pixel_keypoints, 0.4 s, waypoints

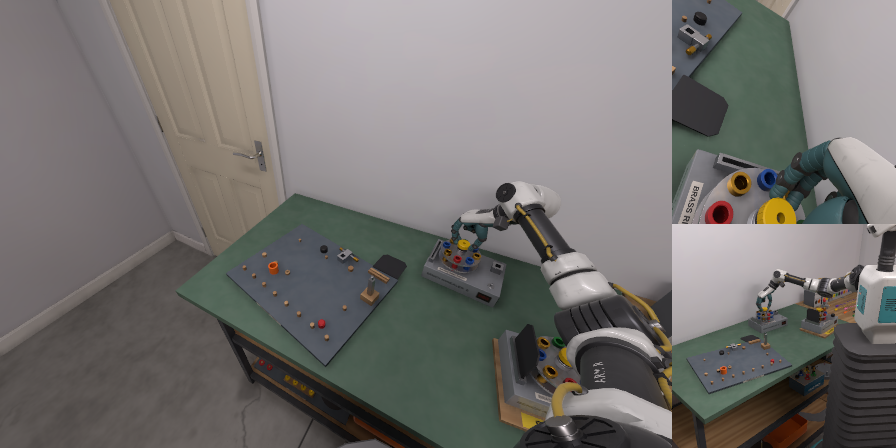R 385 58 780, 0 79 62, -60 -49 63, 27, tips 15 26 124, 24 68 125, 6 69 125, -10 41 63, -21 40 56. Base. Head -22 38. Camera 1524, 0 -78 -62

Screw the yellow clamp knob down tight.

R640478500629533504624521498t502519495i498491498m500492498r500500495l500501496 B500500500
